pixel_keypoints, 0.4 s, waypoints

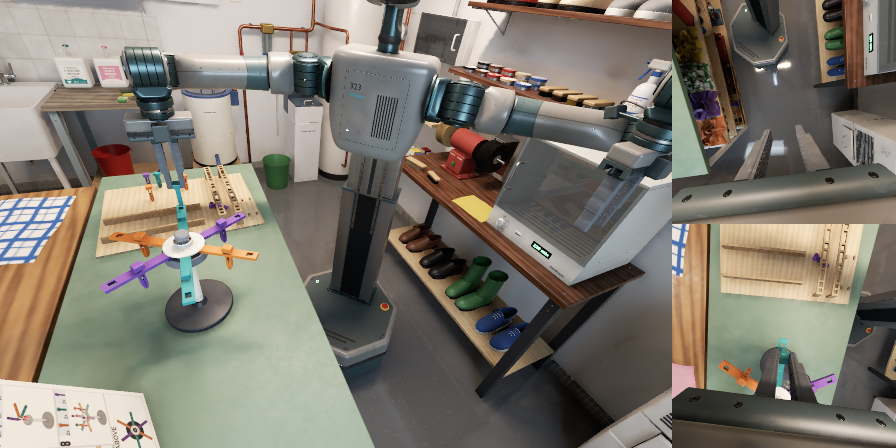R -398 -104 756, -10 79 61, 91 -17 37, 17. L 525 -5 625, -9 79 61, 92 -17 36, 44. Base. Camera 1595, 10 -79 -60

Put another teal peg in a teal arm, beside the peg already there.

R327376510334445512346442508 L792417500 B500500500
